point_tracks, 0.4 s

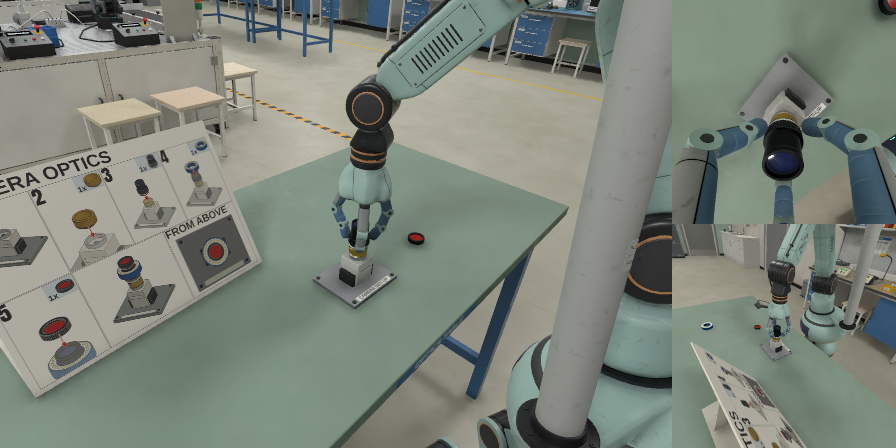R 44 23 792, -6 84 54, 84 33 -42, 41, tips 0 -28 147, 25 14 147, -25 14 147. Base. Camera 551, 5 -84 -54
0: (365.0, 177.4, 0.727)
1: (344.7, 229.8, 0.805)
2: (373.1, 241.1, 0.779)
3: (0.000, -0.028, 0.147)
4: (0.025, 0.014, 0.147)
5: (-0.025, 0.014, 0.147)
base: (0.000, 0.000, 0.000)

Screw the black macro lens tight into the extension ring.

0: (365.3, 177.4, 0.727)
1: (352.6, 229.5, 0.807)
2: (365.7, 241.0, 0.778)
3: (0.000, -0.027, 0.146)
4: (0.020, 0.012, 0.147)
5: (-0.023, 0.013, 0.147)
